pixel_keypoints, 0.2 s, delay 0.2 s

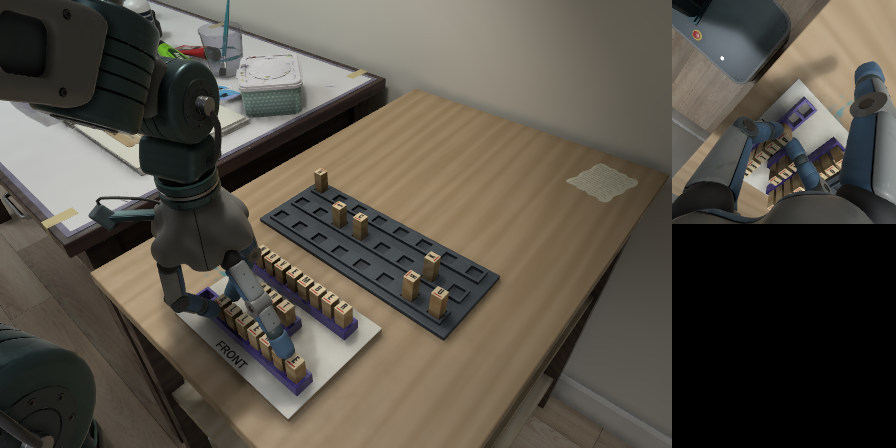R -140 90 583, 3 76 65, 68 -49 54, 11, tips 0 -14 157, 114 0 146, 0 16 157, -115 0 145. Base. Camera 499, -3 -76 -65

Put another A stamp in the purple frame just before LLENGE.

R364498501374622499397597503t500497500i500500499m500503500r500500499 B500500500
